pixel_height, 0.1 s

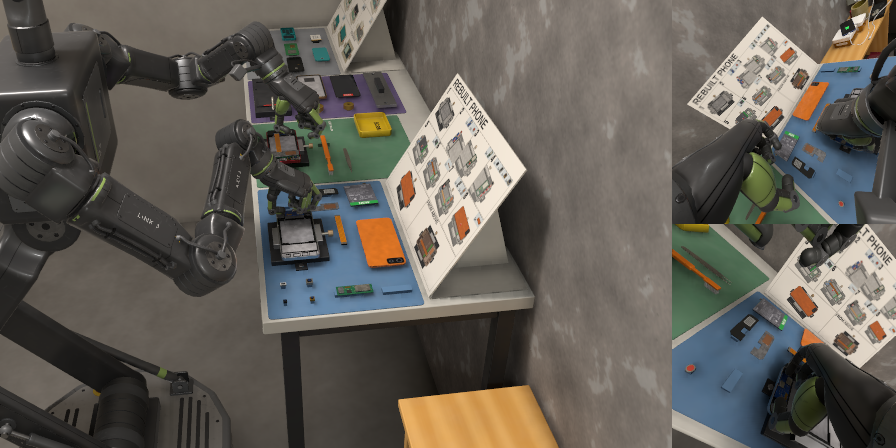R -95 843 1277, 1 100 0, 99 -1 14, 21, tips 16 21 107, 17 72 108, 6 44 64, -10 43 57, -22 41 52. L -84 715 1381, 1 100 0, -92 1 39, 25, tips 16 -19 106, 16 -75 107, 6 -44 74, -10 -40 66, -22 -39 60. Base. Camera 868, 0 56 83, 100 1 0

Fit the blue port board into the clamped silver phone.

R294214023500500500485t500502499i500496499m500500501r500500500l500500500 L298137153500500500499t500500500i500500500m500500499r500501499l500500500 B500500500
